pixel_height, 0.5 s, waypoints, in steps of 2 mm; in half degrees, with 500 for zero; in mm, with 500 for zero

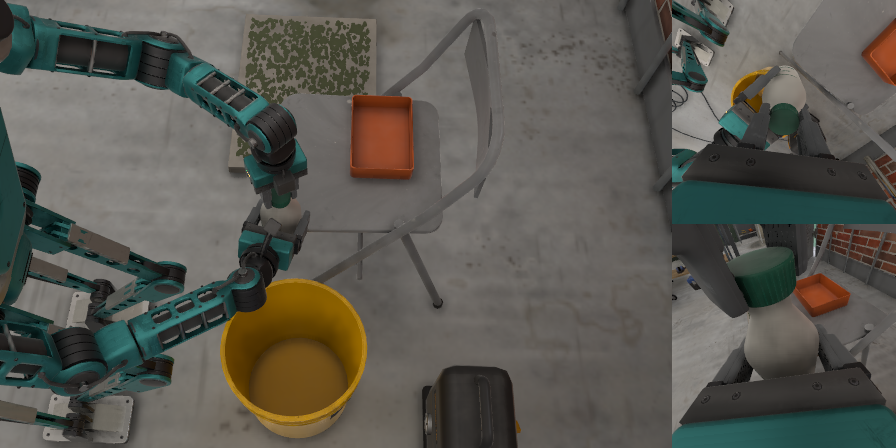R -78 1188 615, 25 37 89, 96 0 -27, 80. L -80 1095 606, 0 100 0, 90 0 43, 39. Camera 1807, 2 89 45, 100 -2 0

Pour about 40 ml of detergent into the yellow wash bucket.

R282213310500500500490 L278191361500500500490
